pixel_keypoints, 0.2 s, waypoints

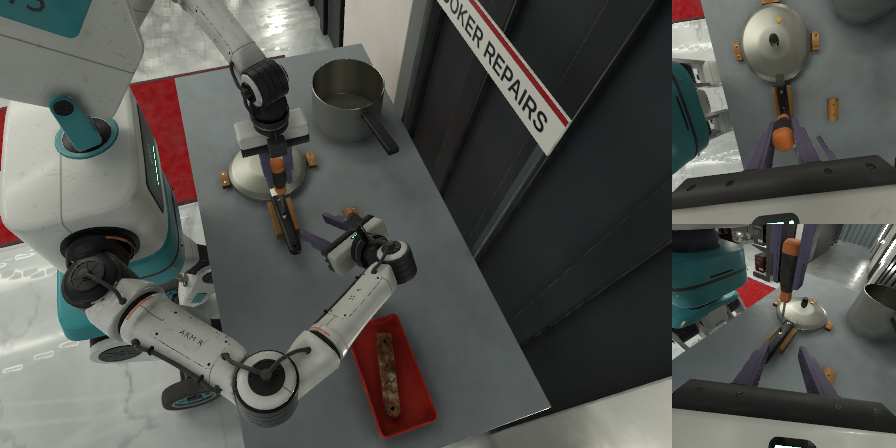R -41 7 976, -57 -23 79, 73 -58 36, 54. L -121 -97 941, -2 51 86, 95 -27 18, 29. Base. Camera 971, 2 -51 -86

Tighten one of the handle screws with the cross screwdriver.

R512525500 L437377508451431505433435509
